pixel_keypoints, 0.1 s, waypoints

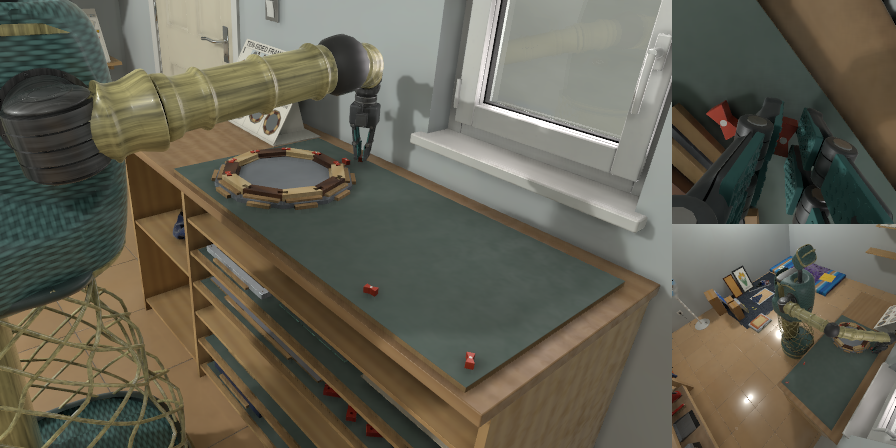R 78 -215 1646, -5 88 46, 96 16 -22, 14. Base. Camera 625, 5 -88 -46

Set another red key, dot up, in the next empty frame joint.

R518321475511380474518382478 B500500501
